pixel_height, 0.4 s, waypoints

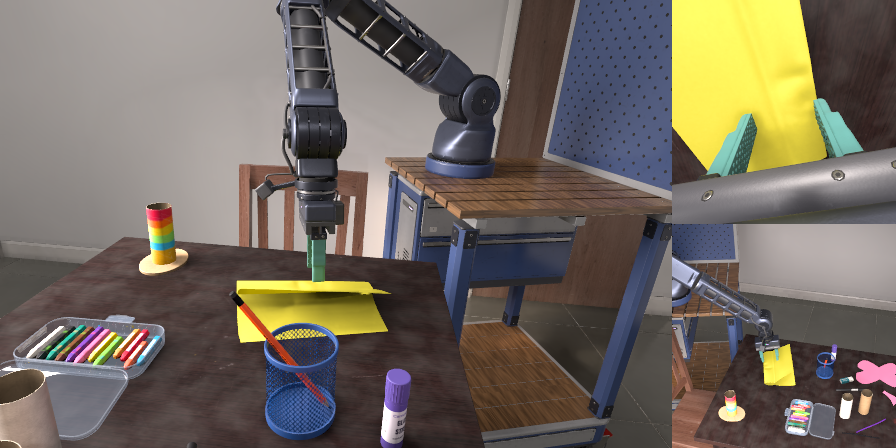R -21 328 667, 3 99 -11, -17 11 98, 58. Camera 390, 2 35 94, 100 -4 0

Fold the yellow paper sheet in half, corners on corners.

R348263078512500502500
